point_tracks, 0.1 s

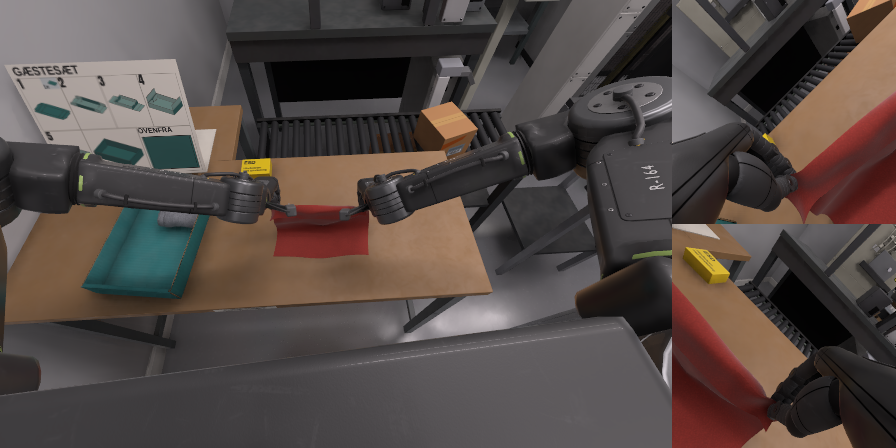R 68 -43 676, 0 47 88, -13 -88 46, 0, tips 15 35 103, 18 46 105, 7 45 105, -11 39 103, -23 41 92. L -144 -44 657, 0 46 89, -1 89 -46, 0, tips 14 -39 102, 18 -47 105, 7 -43 104, -10 -40 102, -23 -42 92. Base. Head -7 60. Camera 1471, 0 -50 -87
0: (368.0, 174.8, 0.570)
1: (363.6, 209.0, 0.671)
2: (362.1, 202.0, 0.680)
3: (0.015, 0.035, 0.103)
4: (0.018, 0.046, 0.105)
5: (0.007, 0.045, 0.105)
6: (-0.011, 0.039, 0.103)
7: (-0.023, 0.041, 0.092)
10: (262.2, 172.9, 0.550)
11: (273.6, 208.2, 0.652)
12: (274.5, 201.0, 0.661)
13: (0.014, -0.039, 0.102)
14: (0.018, -0.047, 0.105)
15: (0.007, -0.043, 0.104)
16: (-0.010, -0.040, 0.102)
17: (-0.023, -0.042, 0.092)
base: (0.000, 0.000, 0.000)
head: (-0.119, 1.050)

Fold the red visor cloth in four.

0: (367.6, 174.4, 0.576)
1: (363.3, 208.6, 0.677)
2: (361.8, 201.8, 0.686)
3: (0.019, 0.070, 0.080)
4: (0.016, 0.024, 0.094)
5: (0.004, 0.032, 0.099)
6: (-0.011, 0.040, 0.103)
10: (263.1, 172.0, 0.557)
11: (274.1, 207.5, 0.658)
12: (275.1, 200.4, 0.668)
13: (0.019, -0.070, 0.081)
14: (0.016, -0.025, 0.095)
15: (0.005, -0.034, 0.099)
17: (-0.023, -0.042, 0.091)
